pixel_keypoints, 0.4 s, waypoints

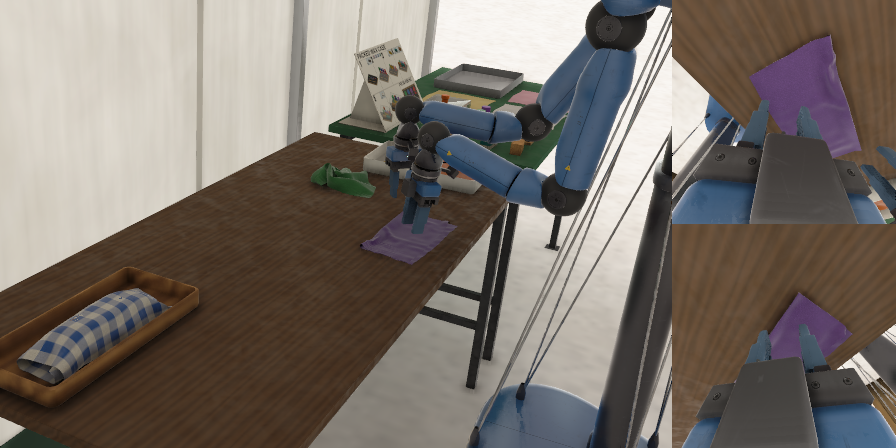R 178 -86 2138, -5 92 39, 96 -7 29, 42. L 186 0 1940, -18 89 42, -38 -45 80, 42. Base. Camera 1632, 7 -92 -40

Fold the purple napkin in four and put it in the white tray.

R560400484550469478567462487 L605437514589493517591510515 B500500500
